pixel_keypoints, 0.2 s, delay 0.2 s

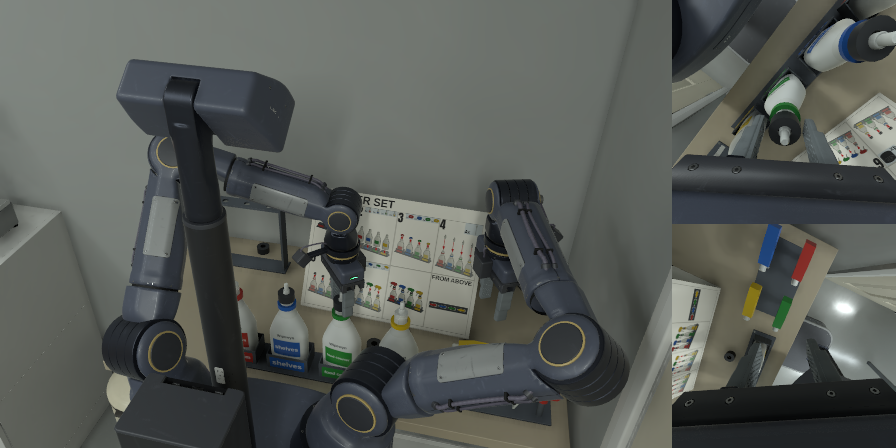R 288 145 1111, 0 82 57, 23 55 -80, 52. L 12 159 1233, 0 83 56, -39 -52 76, 46. Base. Camera 1891, -1 -82 -57

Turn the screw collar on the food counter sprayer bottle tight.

R665538500 L505545499490610486520620513 B500500500
